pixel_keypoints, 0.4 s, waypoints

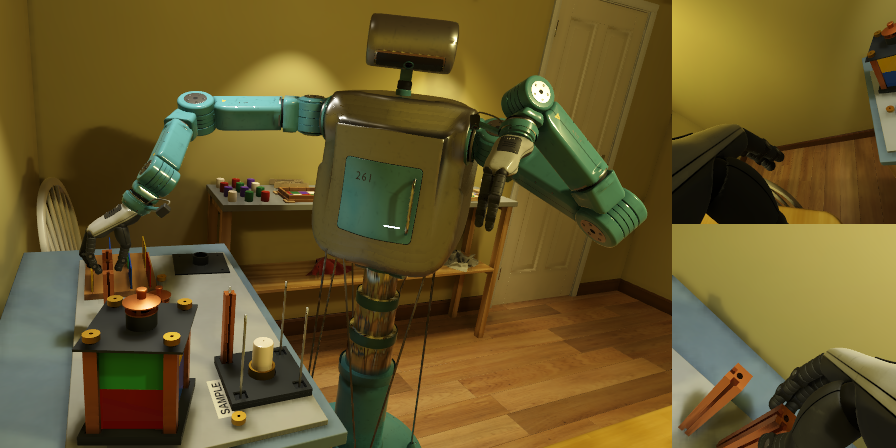R -493 90 1037, -11 95 29, -90 3 -44, 24, tips 15 27 125, 24 65 126, 6 67 125. L 264 -18 832, -11 95 29, 42 -22 88, 96, tips 15 12 123, 21 -106 124, 4 -106 125. Base. Camera 1384, 11 -95 -29

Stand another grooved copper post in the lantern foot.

R271482500279560496268561505t500505500i500494500m500493500 L665380500 B500500500
